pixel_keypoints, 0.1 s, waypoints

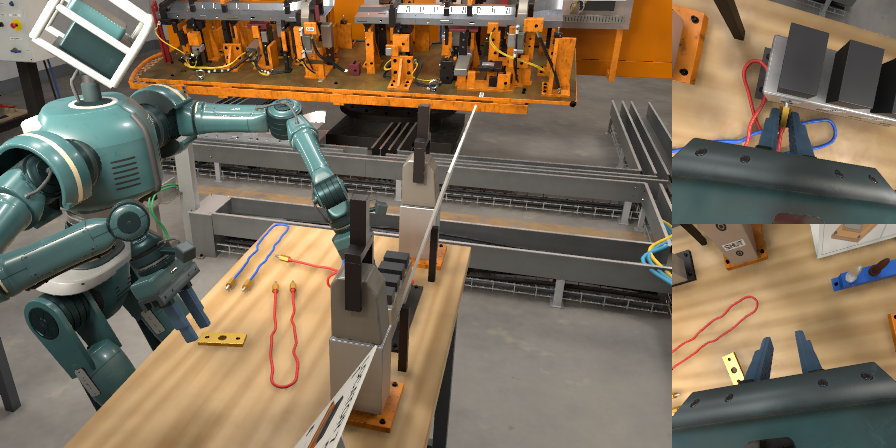R -233 172 1015, 44 86 26, -30 41 -86, 32. L 82 111 1370, 45 86 26, -30 42 -86, 15. Base. Camera 739, -2 -90 -43

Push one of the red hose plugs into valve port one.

R323562500 L517504498538576503540569494 B500499500
